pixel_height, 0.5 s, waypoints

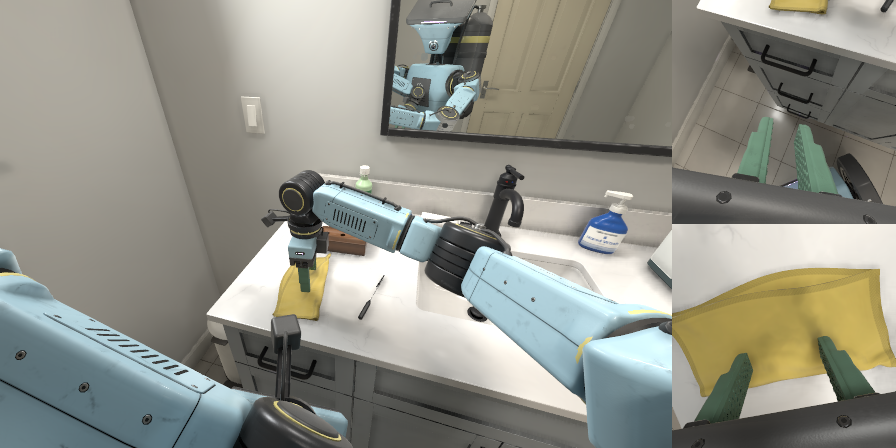R -62 439 481, 0 100 0, 12 0 99, 62. L -68 376 173, -17 81 57, 96 26 -8, 22. Camera 470, 0 53 85, 100 0 0

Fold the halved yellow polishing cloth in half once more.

R309281008500499500490
